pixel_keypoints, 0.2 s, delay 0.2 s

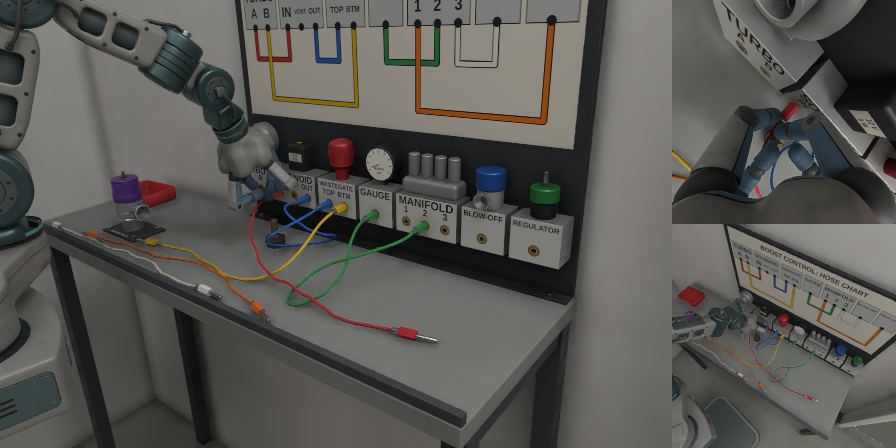R -128 -56 1105, 32 66 68, 79 22 -58, 20, tips 0 -19 161, -5 0 147, 0 20 124, -21 0 124. Base. Camera 431, -5 -93 -36

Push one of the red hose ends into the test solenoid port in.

R410387503432452500441456507t500526486i515500509m500501501r500500500 B500500500
